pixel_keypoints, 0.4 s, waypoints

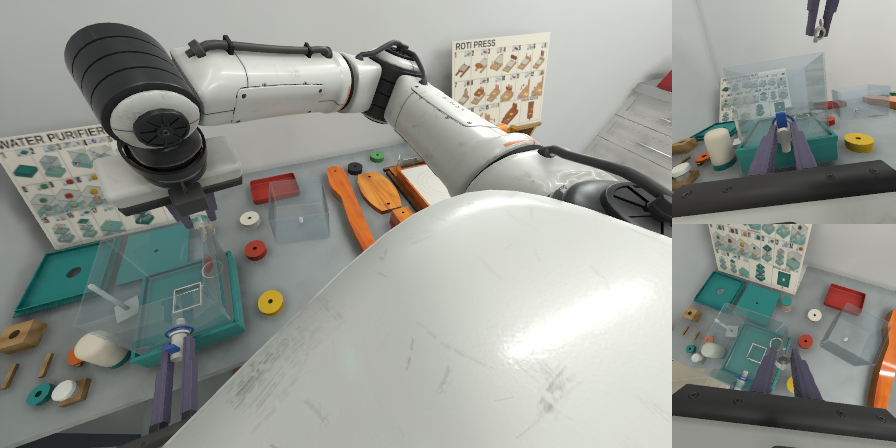R -229 -13 403, -34 32 89, 83 -35 44, 25. L -286 226 442, -35 -70 63, 94 -26 23, 23. Base. Head -49 49. Camera 571, 0 -66 -75

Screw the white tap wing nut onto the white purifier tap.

R265431478308529449323522417 L339803500349680494338687506 B500500500
